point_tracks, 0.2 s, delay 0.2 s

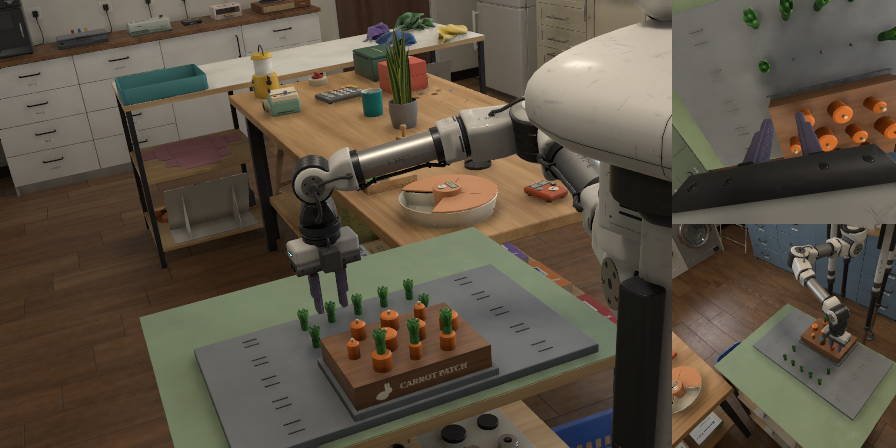R -8 132 1328, 13 91 39, 93 -24 27, 32. Base. Camera 784, -12 -91 -39
0: (320.7, 237.1, 1.281)
1: (315.7, 305.2, 1.321)
2: (344.4, 296.9, 1.335)
base: (0.000, 0.000, 0.000)

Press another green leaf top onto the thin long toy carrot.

0: (302.1, 254.7, 1.360)
1: (297.7, 318.2, 1.401)
2: (324.9, 310.2, 1.415)
